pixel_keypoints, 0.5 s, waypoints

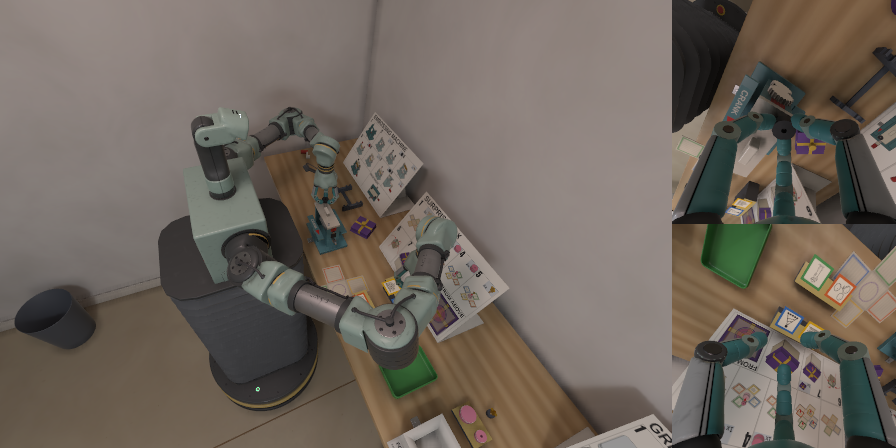R 226 180 907, -4 66 75, -39 -70 60, 44, tips 0 -30 146, 26 15 147, -26 15 147. L -42 -98 1229, -4 66 75, 6 -75 66, 21, tips 0 18 145, 15 -11 146, -16 -9 146. Base. Camera 1008, 4 -66 -75

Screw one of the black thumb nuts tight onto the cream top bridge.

R586555500583606497569575503t500501500i500500500m500500500 L489427499492460491485462508t500472482i466523470m535520471
